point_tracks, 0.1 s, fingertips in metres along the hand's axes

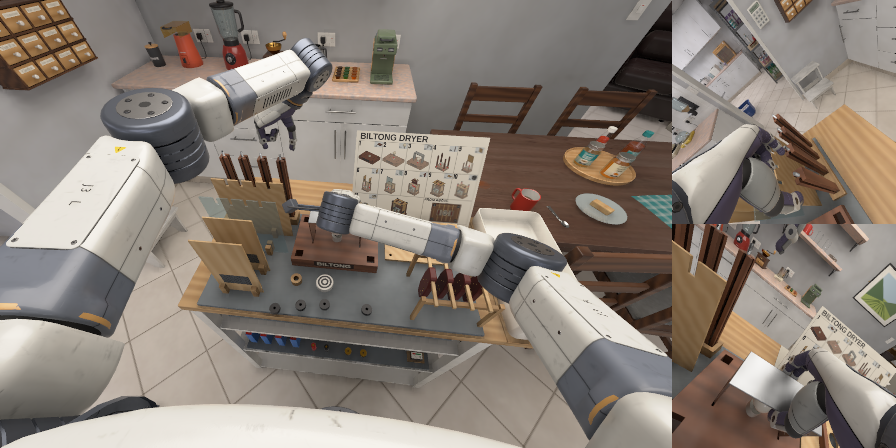R 2 -16 704, 0 50 87, 14 -86 49, 39, tips 15 19 124, 24 75 126, 6 70 125, -10 41 58, -22 41 52. L -155 -212 672, 0 65 76, 99 8 -7, 38, tips 15 -10 125, 15 -83 126, 6 -43 74, -10 -40 66, -22 -39 60. Base. Head 6 50. Camera 692, 0 -65 -76
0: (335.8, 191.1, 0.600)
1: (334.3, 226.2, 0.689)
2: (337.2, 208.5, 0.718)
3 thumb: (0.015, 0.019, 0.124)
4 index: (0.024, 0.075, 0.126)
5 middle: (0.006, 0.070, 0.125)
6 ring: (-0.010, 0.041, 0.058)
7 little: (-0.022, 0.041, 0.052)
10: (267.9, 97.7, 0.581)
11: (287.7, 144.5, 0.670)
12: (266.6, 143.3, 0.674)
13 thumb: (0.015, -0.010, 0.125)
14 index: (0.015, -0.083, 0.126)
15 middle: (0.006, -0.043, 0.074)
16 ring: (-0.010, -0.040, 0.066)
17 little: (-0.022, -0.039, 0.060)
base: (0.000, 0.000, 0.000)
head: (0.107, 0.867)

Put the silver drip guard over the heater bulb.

0: (335.5, 191.8, 0.600)
1: (334.5, 224.4, 0.693)
2: (336.6, 211.3, 0.715)
3 thumb: (0.015, 0.024, 0.123)
4 index: (0.023, 0.070, 0.124)
5 middle: (0.006, 0.069, 0.124)
6 ring: (-0.010, 0.042, 0.057)
7 little: (-0.021, 0.040, 0.053)
10: (267.8, 97.8, 0.581)
11: (287.7, 144.6, 0.670)
12: (266.4, 143.4, 0.674)
13 thumb: (0.016, -0.010, 0.125)
14 index: (0.015, -0.084, 0.126)
17 little: (-0.021, -0.039, 0.060)
